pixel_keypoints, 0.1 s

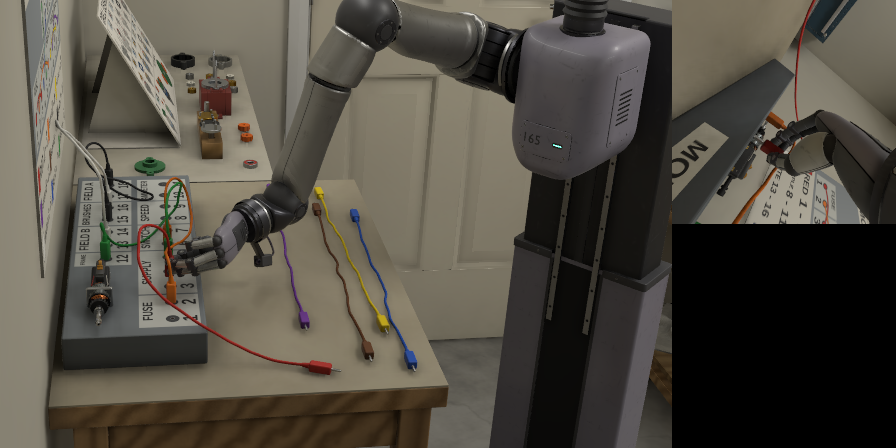R -228 55 1581, -97 24 -7, 16 35 -92, 8, tips 12 28 105, 20 48 106, 6 49 105, -8 36 47. Base. Camera 1700, 5 -90 -42

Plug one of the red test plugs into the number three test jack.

R421531502339558499339566504t504521492i497488496m499491496r500500500 B500500500
